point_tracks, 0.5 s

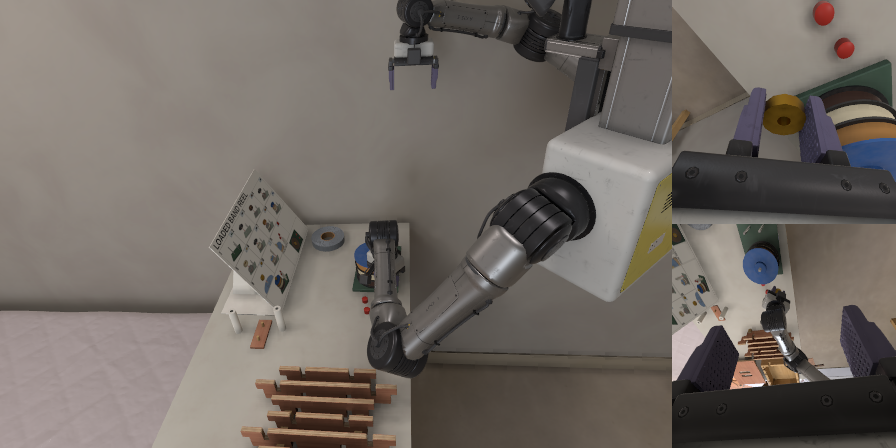R 198 -364 1160, 7 83 56, 99 0 -12, 94. L 144 165 1275, 11 80 59, -68 -37 63, 33. Base. Camera 987, -12 -80 -59
0: (413.0, 32.3, 1.093)
1: (389.4, 82.6, 1.167)
2: (434.2, 81.0, 1.153)
10: (383.8, 248.7, 1.204)
11: (379.0, 277.0, 1.292)
12: (393.0, 285.4, 1.258)
base: (0.000, 0.000, 0.000)

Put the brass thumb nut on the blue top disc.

0: (412.8, 32.3, 1.093)
1: (389.2, 82.7, 1.167)
2: (434.1, 81.1, 1.153)
10: (380.6, 230.9, 1.192)
11: (376.1, 266.1, 1.261)
12: (389.8, 263.1, 1.265)
